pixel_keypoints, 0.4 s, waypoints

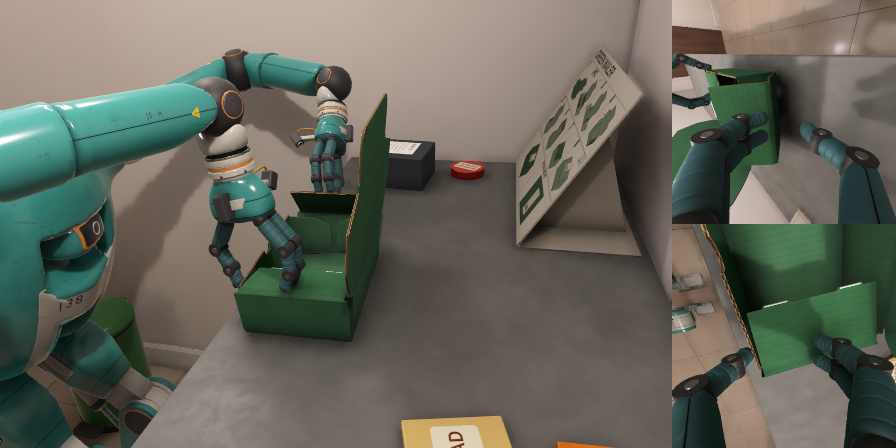R -101 73 741, 21 92 32, 90 -5 -44, 66, tips 0 -42 145, 12 41 147, -12 40 146. L -12 -61 1007, -4 94 -35, 30 34 89, 35, tips 0 26 145, 12 -25 146, -12 -25 146. Base. Camera 1321, -7 -89 -44

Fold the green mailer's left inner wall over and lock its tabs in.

R409470501402589504458593504t500502501i500501499m500514502 L492368469495464472485446465t500500500i500500500m500500500 B500500500
